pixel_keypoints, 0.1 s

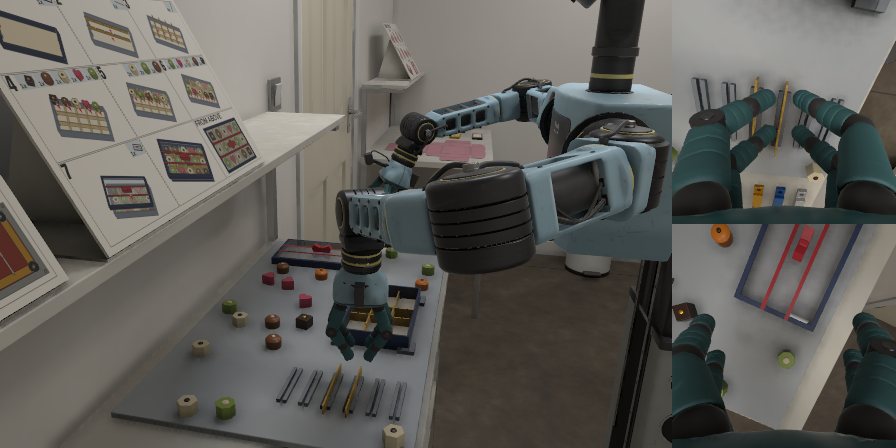R 97 -24 1391, -42 88 21, -20 -31 93, 112, tips 19 -66 131, 19 66 131, -19 66 131, -19 -66 131. L 36 191 914, -1 95 32, 100 3 -8, 14, tips 18 15 131, 19 -15 131, -19 -15 131, -19 15 131. Base. Camera 1364, 1 -95 -32

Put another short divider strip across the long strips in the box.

R562416500t500500500i500500500m500500500r500500500 L522593480530701479511697483t500500500i500501500m500501500r500500500 B500500500
